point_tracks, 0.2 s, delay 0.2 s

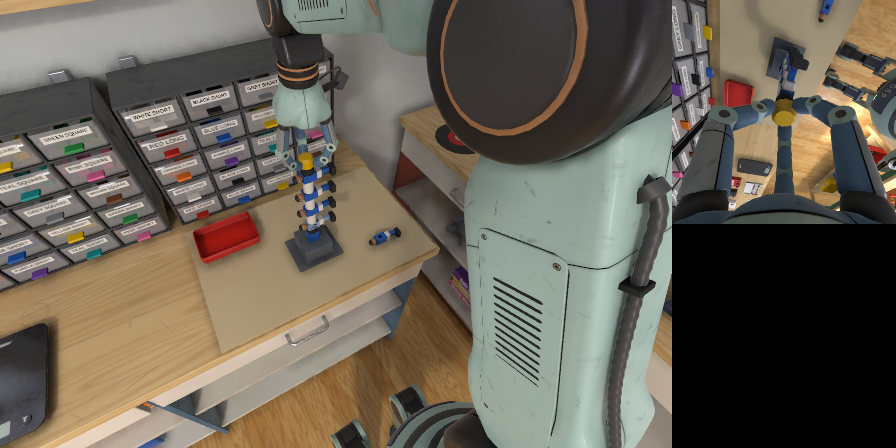R -56 -121 590, -1 62 79, 28 76 -59, 24, tips 0 -20 146, 18 9 146, -17 11 146. Base. Head -28 52. Camera 693, 0 -62 -78
0: (299.6, 96.7, 0.496)
1: (302.2, 149.7, 0.603)
2: (307.5, 164.9, 0.578)
3: (0.000, -0.020, 0.146)
4: (0.018, 0.009, 0.146)
5: (-0.017, 0.011, 0.146)
base: (0.000, 0.000, 0.000)
head: (-0.486, 0.901)

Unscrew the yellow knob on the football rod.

0: (299.4, 95.8, 0.495)
1: (305.3, 147.6, 0.605)
2: (304.2, 165.8, 0.574)
3: (0.000, -0.024, 0.146)
4: (0.022, 0.012, 0.146)
5: (-0.020, 0.013, 0.146)
